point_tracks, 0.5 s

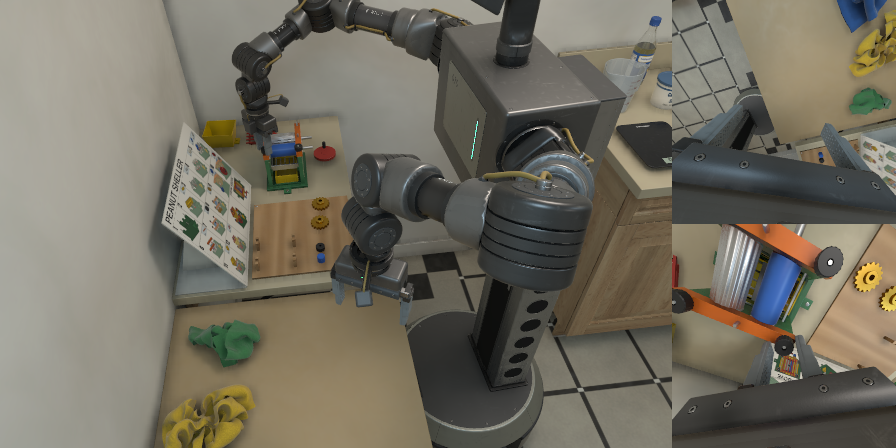R -217 -230 1553, 5 71 70, 69 48 -54, 32. L 63 146 909, 5 71 70, -92 -25 32, 110. Base. Camera 1059, -6 -71 -70
0: (257.0, 112.9, 1.470)
1: (258.1, 143.7, 1.567)
2: (268.6, 150.6, 1.539)
10: (370.4, 261.0, 0.825)
11: (336.9, 294.8, 0.930)
12: (405.6, 316.8, 0.889)
base: (0.000, 0.000, 0.000)

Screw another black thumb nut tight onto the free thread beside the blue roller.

0: (257.0, 113.1, 1.469)
1: (255.4, 149.7, 1.546)
2: (271.6, 144.8, 1.560)
10: (370.4, 261.0, 0.825)
11: (337.0, 294.8, 0.930)
12: (405.7, 316.7, 0.889)
